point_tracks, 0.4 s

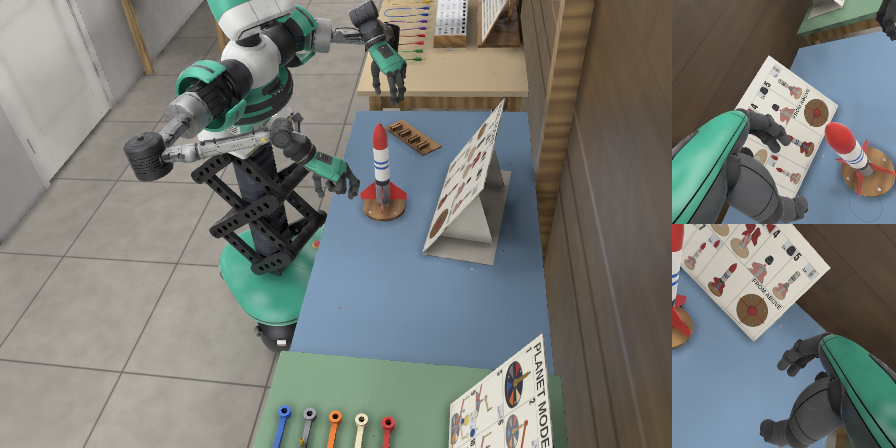R 0 -79 1504, 10 74 67, 99 -2 -13, 59, tips 15 10 125, 23 83 126, 7 84 126, -10 40 66, -21 39 60. L 140 -356 1645, 9 75 65, -58 -49 65, 59, tips 15 -10 124, 24 -84 125, 6 -84 125, -10 -40 66, -21 -39 59. Base. Camera 1193, -10 -74 -67
0: (329.7, 152.8, 1.423)
1: (319.5, 192.0, 1.509)
2: (350.5, 191.2, 1.498)
3: (0.015, 0.010, 0.125)
4: (0.023, 0.083, 0.126)
5: (0.007, 0.084, 0.126)
6: (-0.010, 0.040, 0.066)
7: (-0.021, 0.039, 0.060)
10: (384.2, 53.1, 1.567)
11: (376.6, 88.9, 1.671)
12: (394.8, 99.1, 1.620)
13: (0.015, -0.010, 0.124)
14: (0.024, -0.084, 0.125)
15: (0.006, -0.084, 0.125)
16: (-0.010, -0.040, 0.066)
17: (-0.021, -0.039, 0.059)
base: (0.000, 0.000, 0.000)

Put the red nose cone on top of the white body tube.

0: (329.6, 152.9, 1.423)
1: (319.4, 192.1, 1.508)
2: (350.5, 191.3, 1.498)
3: (0.015, 0.010, 0.124)
4: (0.023, 0.084, 0.126)
10: (387.8, 44.8, 1.586)
11: (380.0, 80.5, 1.690)
12: (398.1, 90.5, 1.639)
